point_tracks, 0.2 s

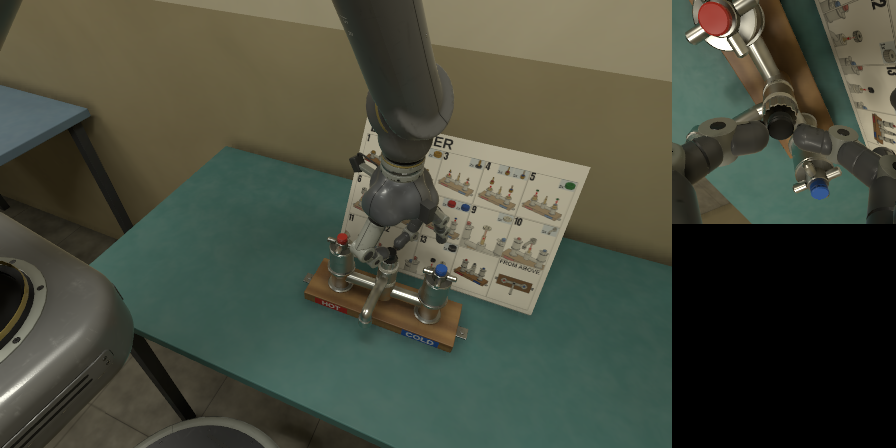R 97 45 662, 3 69 72, 80 -45 40, 18, tips 0 -24 158, 30 95 176, 0 17 161, -30 94 176. Camera 661, 1 -71 -70
0: (397.1, 198.1, 0.575)
1: (382.8, 254.5, 0.654)
2: (398.9, 243.9, 0.670)
3: (0.000, -0.024, 0.158)
4: (0.030, 0.095, 0.176)
5: (0.000, 0.017, 0.161)
6: (-0.030, 0.094, 0.176)

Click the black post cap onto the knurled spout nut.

0: (396.9, 198.4, 0.576)
1: (379.5, 256.7, 0.652)
2: (401.6, 242.2, 0.673)
3: (0.000, -0.029, 0.158)
4: (0.030, 0.114, 0.166)
5: (0.000, 0.026, 0.161)
6: (-0.030, 0.110, 0.167)
